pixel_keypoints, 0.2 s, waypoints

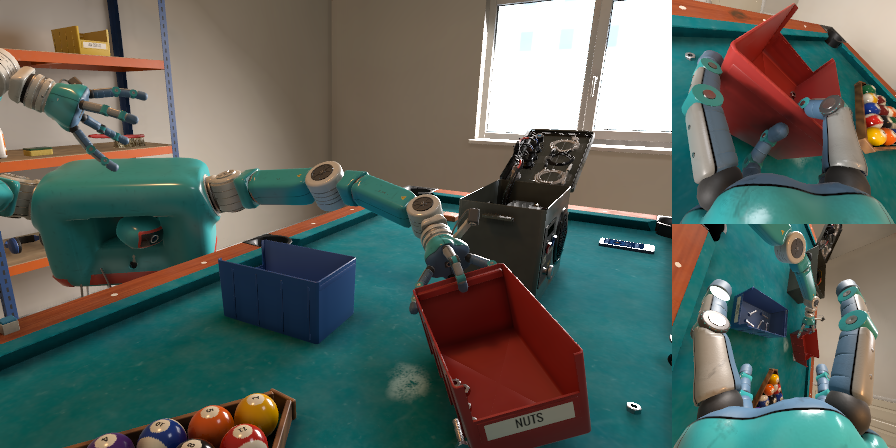R -382 -171 820, 82 34 45, 50 -8 -86, 126, tips 0 -73 123, 72 0 123, 0 72 123, -72 0 123. L 208 115 721, 14 60 -79, -28 -74 -61, 2, tips 0 12 111, 78 0 120, 0 -4 102, -84 0 117. Camera 433, 0 -96 -27

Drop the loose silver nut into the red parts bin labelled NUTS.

R219313501 L603535505622600505623611500t500493494i497500501m500501504r506500503
